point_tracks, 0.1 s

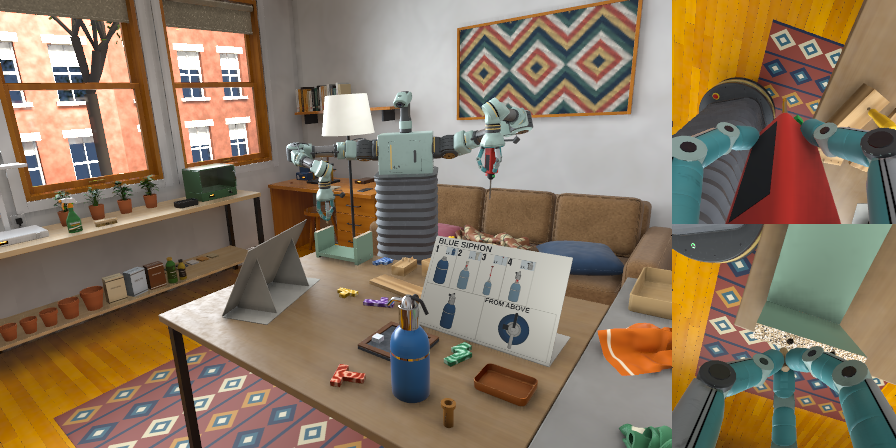R -44 -33 2173, 7 96 26, -75 22 -62, 3, tips 0 -9 147, 9 5 147, -8 5 147. L 645 -228 1802, 7 96 26, 10 25 -96, 38, tips 0 24 144, 18 -21 144, -30 -3 144. Base. Camera 705, -7 -96 -26
0: (324.4, 192.8, 2.142)
1: (327.9, 215.9, 2.180)
2: (324.3, 216.9, 2.166)
3: (0.000, -0.009, 0.147)
4: (0.009, 0.005, 0.147)
5: (-0.008, 0.005, 0.147)
10: (491.7, 138.5, 1.771)
11: (494.4, 168.8, 1.774)
12: (488.1, 167.0, 1.830)
13: (0.000, 0.024, 0.144)
14: (0.018, -0.021, 0.144)
15: (-0.030, -0.003, 0.144)
base: (0.000, 0.000, 0.000)

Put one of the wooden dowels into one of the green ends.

0: (324.2, 194.0, 2.141)
1: (327.4, 217.2, 2.178)
2: (324.3, 218.0, 2.166)
3: (0.000, -0.001, 0.143)
4: (0.000, -0.002, 0.142)
5: (0.000, 0.000, 0.142)
10: (491.8, 138.3, 1.771)
11: (493.5, 168.4, 1.781)
12: (488.9, 167.0, 1.822)
13: (0.000, -0.013, 0.119)
14: (-0.023, 0.009, 0.104)
15: (0.021, 0.014, 0.104)
